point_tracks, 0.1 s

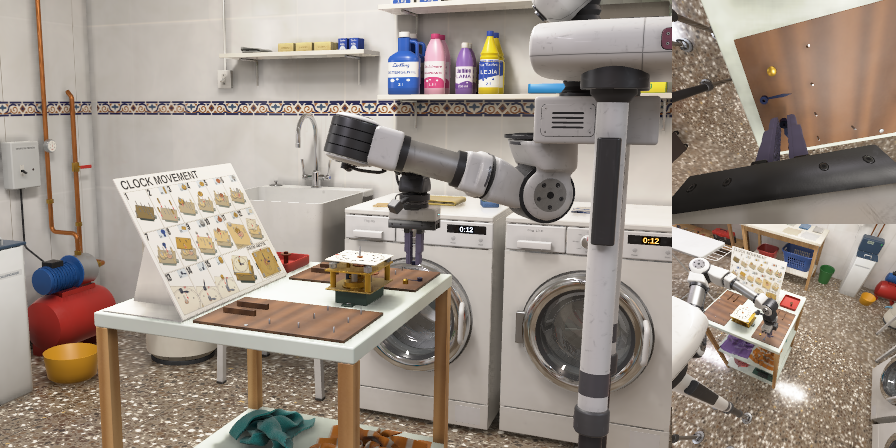R 180 81 1768, 0 99 16, -92 -6 39, 11. Base. Camera 403, 0 -99 -16
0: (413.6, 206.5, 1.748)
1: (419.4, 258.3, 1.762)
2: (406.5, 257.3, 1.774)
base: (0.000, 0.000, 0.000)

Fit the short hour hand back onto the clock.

0: (404.4, 188.9, 1.710)
1: (408.1, 241.8, 1.726)
2: (399.7, 241.2, 1.734)
